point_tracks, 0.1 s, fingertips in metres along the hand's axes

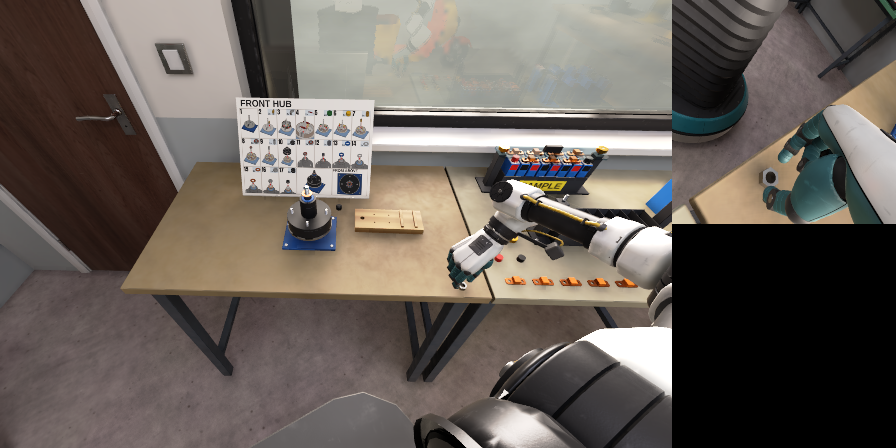R 315 142 726, 2 68 73, -89 34 -29, 15, tips 15 25 125, 15 68 125, 7 44 74, -10 40 66, -22 39 60. Base. Head -27 46. Camera 653, 0 -69 -73
0: (479.4, 250.6, 0.638)
1: (468.3, 277.7, 0.731)
2: (457.2, 283.3, 0.720)
3 thumb: (0.015, 0.025, 0.125)
4 index: (0.015, 0.068, 0.125)
5 middle: (0.007, 0.044, 0.074)
6 ring: (-0.010, 0.040, 0.066)
7 little: (-0.022, 0.039, 0.060)
base: (0.000, 0.000, 0.000)
head: (-0.472, 0.804)

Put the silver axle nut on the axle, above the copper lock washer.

0: (479.1, 252.4, 0.643)
1: (468.5, 279.7, 0.735)
2: (456.7, 284.3, 0.727)
4 index: (0.016, 0.068, 0.126)
7 little: (-0.021, 0.039, 0.060)
